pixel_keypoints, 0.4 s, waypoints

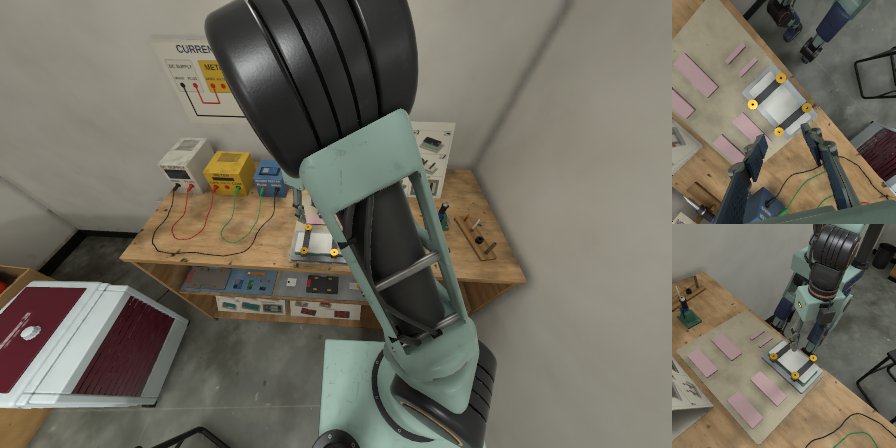R -83 -44 674, -1 62 78, -51 67 -54, 60. Base. Camera 692, 0 -63 -78

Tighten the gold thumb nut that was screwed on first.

done
